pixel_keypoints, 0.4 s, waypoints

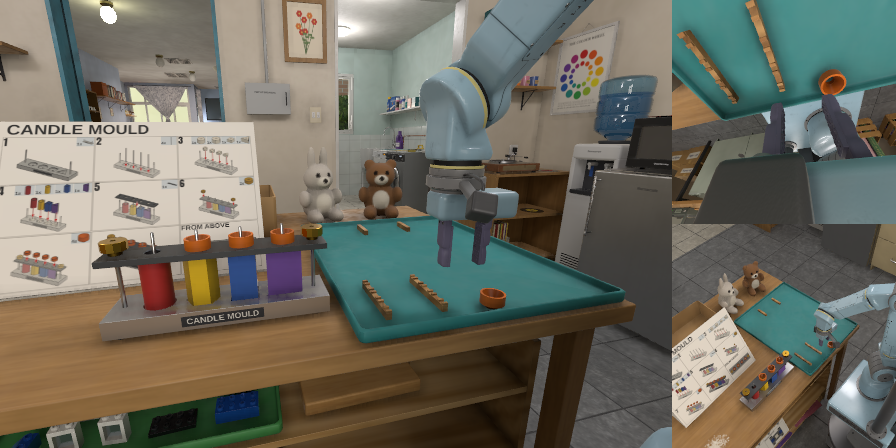R 148 42 431, 0 97 25, 99 -4 16, 38. Base. Camera 232, -1 -97 -25

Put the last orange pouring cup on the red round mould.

R652435511620569522664569498 B500499500
